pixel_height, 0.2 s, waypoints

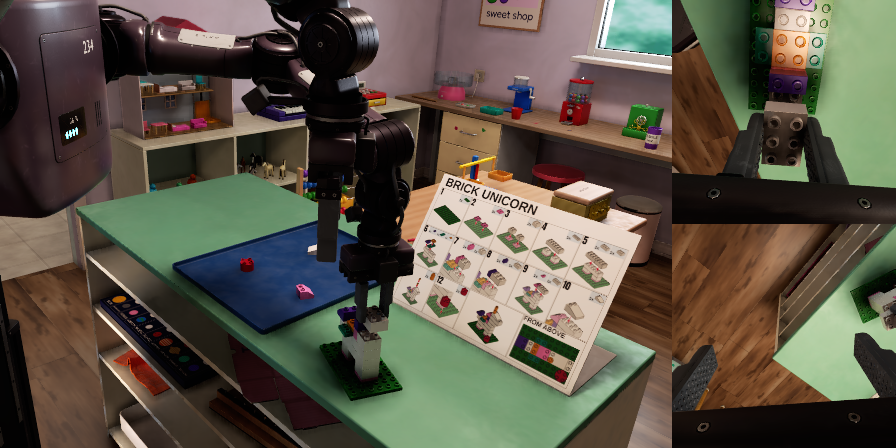R 5 267 628, 0 100 0, 4 0 100, 110. L 84 506 843, 0 100 0, 94 0 35, 30. Base. Camera 644, 2 38 92, 100 -5 0

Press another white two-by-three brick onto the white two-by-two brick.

R329228377500500500500 L371315130500500500470 B500500500
